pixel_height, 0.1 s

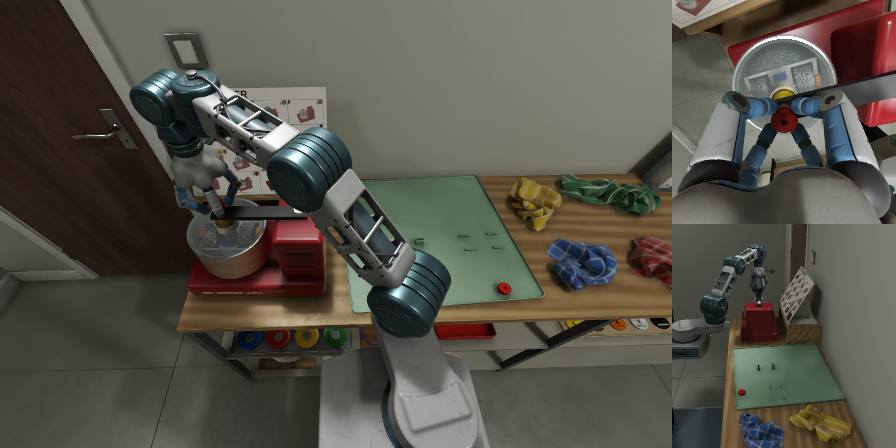R -286 501 452, 0 100 0, 50 0 -86, 33, tips 0 -25 157, 26 0 157, 0 27 157, -27 0 157. Base. Camera 774, 0 79 62, 100 0 0

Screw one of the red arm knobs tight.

R215203273500555500483t500506497i489500496m500488496r512500496 B500500500
